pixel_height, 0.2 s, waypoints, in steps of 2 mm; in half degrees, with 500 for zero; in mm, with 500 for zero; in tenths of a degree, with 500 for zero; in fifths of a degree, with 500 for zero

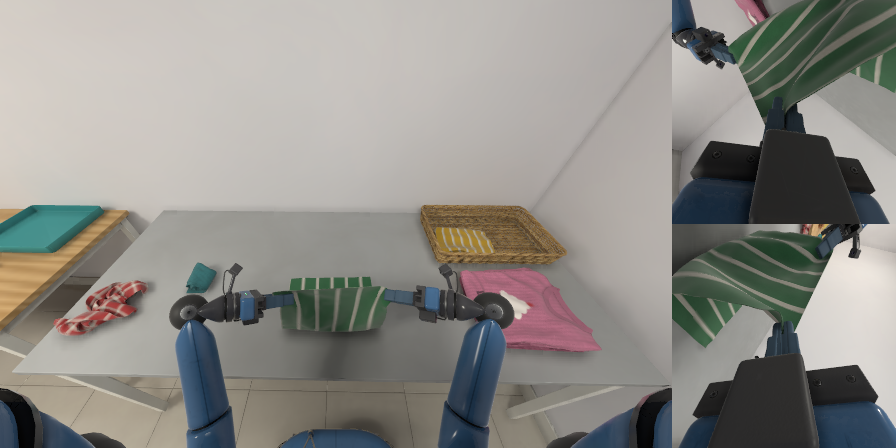R 143 538 313, -87 34 36, -44 -86 -24, 2. L -130 557 316, 88 34 34, -48 63 60, 6. Base. Head 0 42. Camera 1600, 0 67 74, 100 0 0

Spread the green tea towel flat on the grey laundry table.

R387295521501500500498 L287299509501501500494 B500500500 E500501
